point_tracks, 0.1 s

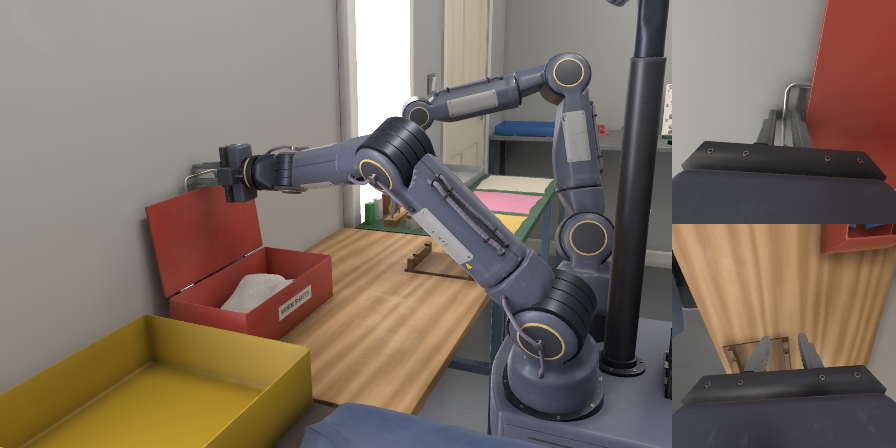R 158 -31 1431, -9 93 34, -89 -23 40, 40. L -280 -103 1289, -88 -3 47, 10 97 24, 20. Camera 560, -4 -96 -28
0: (410.5, 158.9, 1.390)
1: (416.1, 212.6, 1.419)
2: (391.6, 206.7, 1.443)
10: (246.9, 172.3, 1.233)
11: (200.9, 182.6, 1.294)
12: (198.0, 163.3, 1.285)

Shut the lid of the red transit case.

0: (410.4, 159.0, 1.390)
1: (416.0, 212.7, 1.419)
2: (391.5, 206.9, 1.443)
10: (246.6, 172.4, 1.233)
11: (200.5, 181.5, 1.294)
12: (197.9, 164.6, 1.285)
